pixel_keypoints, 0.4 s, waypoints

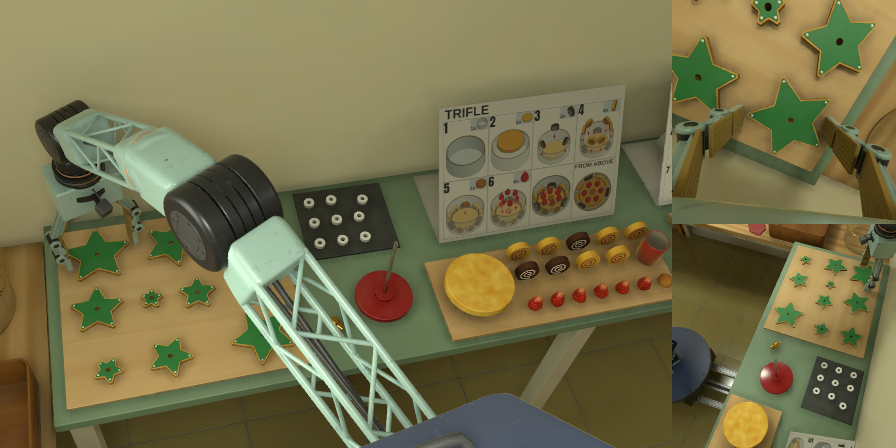R -478 47 1662, -7 60 79, -85 39 -37, 125. Base. Camera 1424, 8 -60 -80

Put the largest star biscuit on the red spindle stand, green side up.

R257480502299513502232555502 B500500500
